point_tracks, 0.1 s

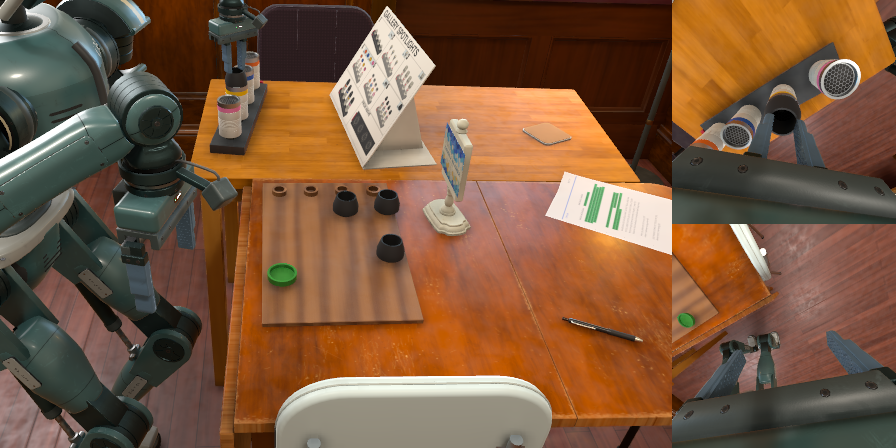R -201 53 805, -4 81 58, -20 56 -80, 110. L -251 -392 1683, -5 81 58, -74 36 -57, 28. Base. Camera 838, 5 -81 -58
0: (154.3, 182.2, 0.735)
1: (186.6, 236.0, 0.857)
2: (142.8, 303.9, 0.753)
10: (232.0, 17.3, 1.613)
11: (225.7, 67.3, 1.669)
12: (241.8, 62.8, 1.696)
base: (0.000, 0.000, 0.000)

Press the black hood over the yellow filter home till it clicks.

0: (157.1, 179.0, 0.737)
1: (188.6, 233.6, 0.859)
2: (145.1, 300.5, 0.754)
10: (232.9, 21.2, 1.619)
11: (226.9, 70.8, 1.676)
12: (242.8, 66.1, 1.703)
